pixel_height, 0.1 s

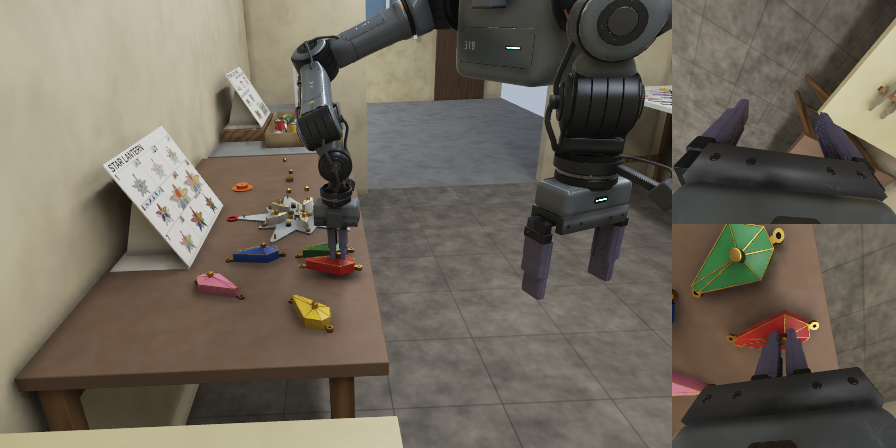R -12 489 988, 0 100 0, 99 0 -14, 12. L 272 301 522, 0 100 0, -93 0 -36, 94. Base. Camera 545, -1 39 92, 100 4 0

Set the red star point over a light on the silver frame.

R337237091500500500488 L567275244 B500500500
